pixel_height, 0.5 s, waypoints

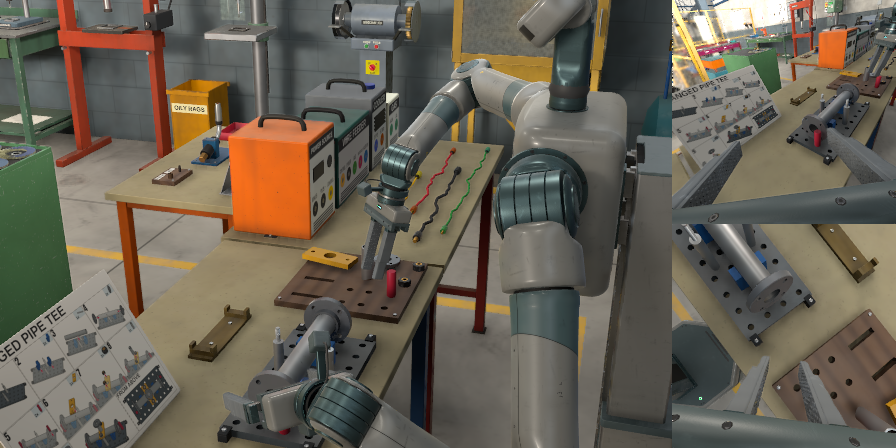R 74 846 1760, -24 97 -8, -44 -3 90, 44. L -105 725 1091, -42 41 81, 89 0 46, 128. Base. Camera 986, 0 38 92, 100 1 0

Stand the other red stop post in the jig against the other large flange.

R393254115495528506500 L272388261500500500500 B500500500
